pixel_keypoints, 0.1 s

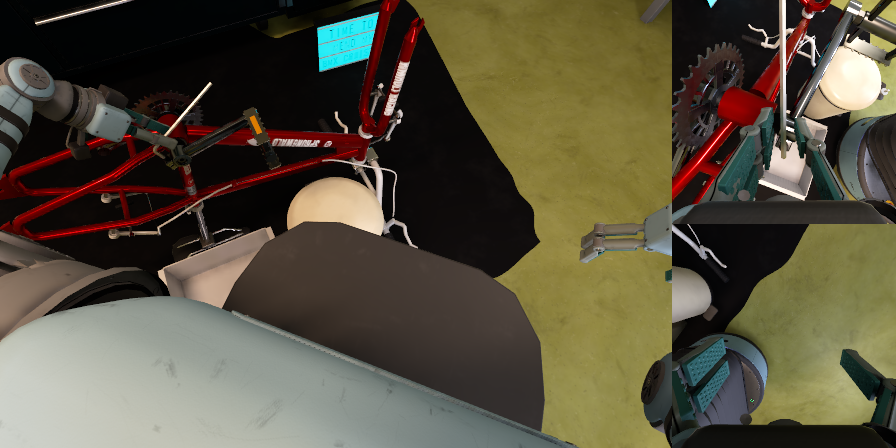R 475 66 592, 0 43 90, 94 32 -15, 120. L -344 -171 716, 43 10 90, 72 56 -41, 24. Camera 1192, 0 -43 -90

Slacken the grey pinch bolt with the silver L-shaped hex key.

R848514500742537500832580501 L278315501338370504326356504
